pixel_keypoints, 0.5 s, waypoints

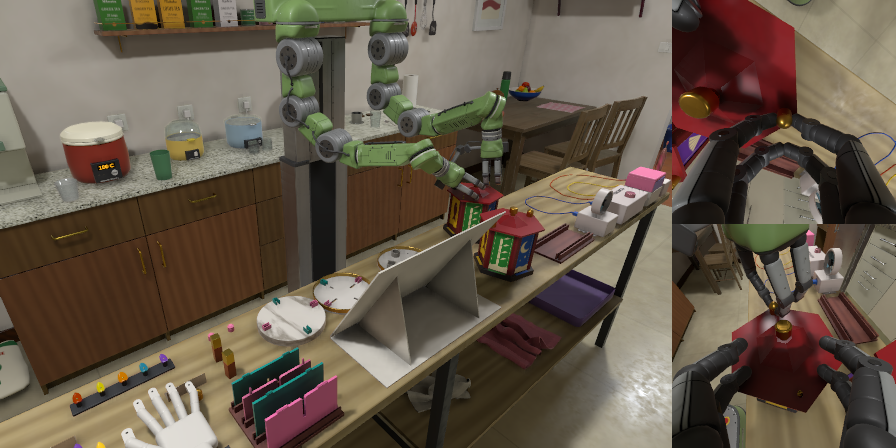R 426 -120 1383, 72 32 62, 50 40 -77, 80, tips 18 -48 147, 18 48 147, -18 48 147, -18 -48 147. L 530 -142 1443, 17 91 39, 38 -42 82, 11, tips 18 13 145, 18 -13 146, -18 -5 143, -18 5 143. Base. Camera 709, 0 -89 -46

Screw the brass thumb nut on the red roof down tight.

R609424502617438505642454500t500500500i500500500m500502500r500499500 L655384501654438485648437502t501479490i500531483m500522487r500479488 B500500500
